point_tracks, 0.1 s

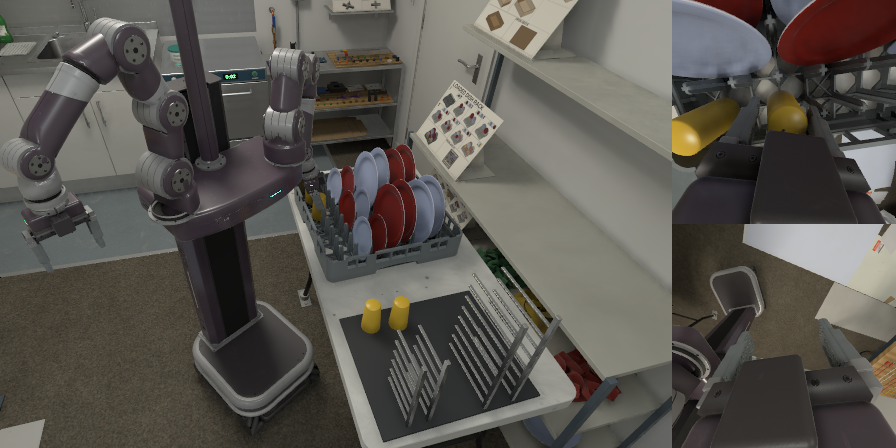R -547 58 896, -3 77 64, -70 45 -56, 94. L -59 -88 1628, 28 74 62, 0 64 -77, 66. Base. Camera 1083, 3 -76 -65
0: (50.1, 205.5, 0.819)
1: (100.3, 238.3, 0.928)
2: (43.4, 264.7, 0.864)
10: (309.5, 174.3, 1.553)
11: (319.2, 206.7, 1.595)
12: (319.9, 193.1, 1.660)
base: (0.000, 0.000, 0.000)

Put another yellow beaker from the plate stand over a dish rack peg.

0: (50.2, 205.5, 0.819)
1: (100.3, 238.3, 0.928)
2: (43.4, 264.7, 0.864)
10: (309.5, 173.6, 1.552)
11: (319.1, 206.1, 1.593)
12: (319.8, 192.5, 1.659)
